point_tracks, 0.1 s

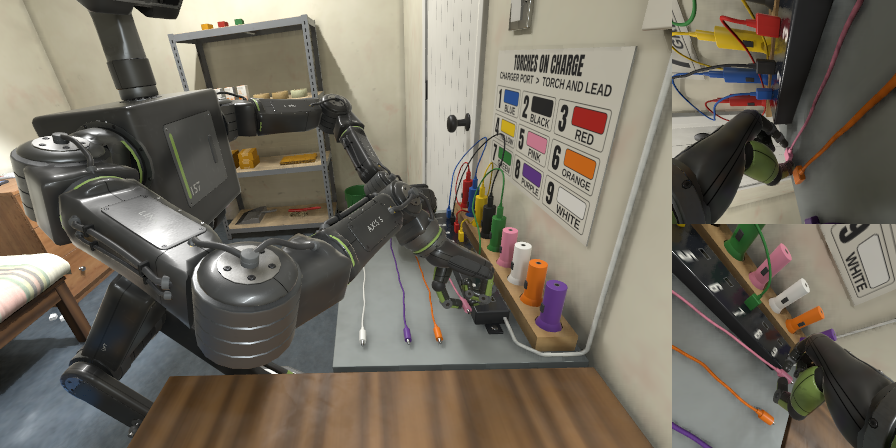R 223 146 569, 14 97 19, 99 -13 -6, 2, tips 17 34 107, 19 56 108, 7 44 67, -10 42 59, -22 40 54. L 242 -27 967, 15 31 94, -98 16 11, 12, tips 11 -28 124, 15 -65 125, 6 -45 72, -10 -42 64, -22 -39 59. Base. Camera 1241, -11 -89 -44
0: (461.4, 241.1, 0.545)
1: (459.5, 309.6, 0.569)
2: (472.4, 308.1, 0.568)
3: (0.017, 0.034, 0.107)
4: (0.019, 0.056, 0.108)
5: (0.007, 0.044, 0.067)
6: (-0.010, 0.042, 0.059)
7: (-0.022, 0.040, 0.054)
10: (422.5, 197.8, 0.855)
11: (413.1, 214.5, 0.969)
12: (424.2, 212.8, 0.966)
13: (0.011, -0.028, 0.124)
14: (0.015, -0.065, 0.125)
15: (0.006, -0.045, 0.072)
16: (-0.010, -0.042, 0.064)
17: (-0.022, -0.039, 0.059)
base: (0.000, 0.000, 0.000)

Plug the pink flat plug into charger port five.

0: (461.6, 241.1, 0.546)
1: (460.2, 309.6, 0.569)
2: (472.1, 308.2, 0.568)
3: (0.018, 0.037, 0.106)
4: (0.019, 0.053, 0.107)
6: (-0.010, 0.042, 0.058)
10: (422.4, 199.0, 0.857)
11: (413.3, 215.6, 0.971)
12: (424.0, 214.0, 0.968)
13: (0.018, -0.029, 0.125)
14: (0.015, -0.064, 0.125)
15: (0.006, -0.045, 0.073)
16: (-0.010, -0.041, 0.065)
17: (-0.021, -0.039, 0.059)
